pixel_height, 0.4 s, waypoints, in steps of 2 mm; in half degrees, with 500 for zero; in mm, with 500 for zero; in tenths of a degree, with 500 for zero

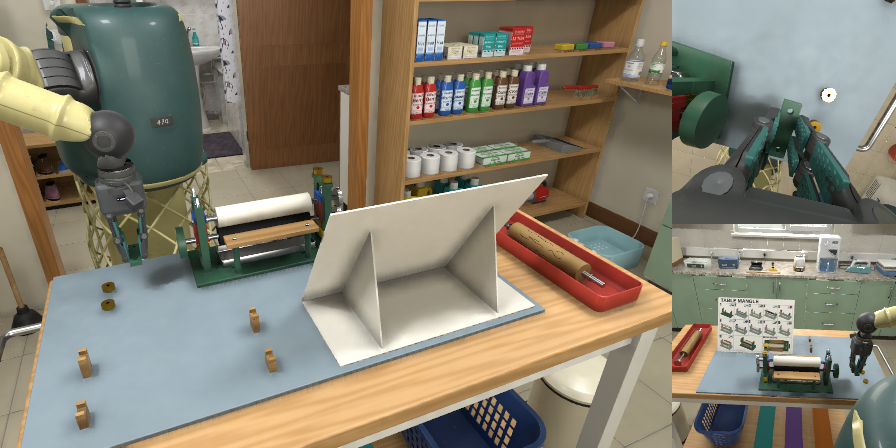R -406 476 813, 0 100 0, -91 0 -41, 21. Base. Camera 1439, 0 46 89, 100 0 0

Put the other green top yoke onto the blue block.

R132195537500500500491 B500500500
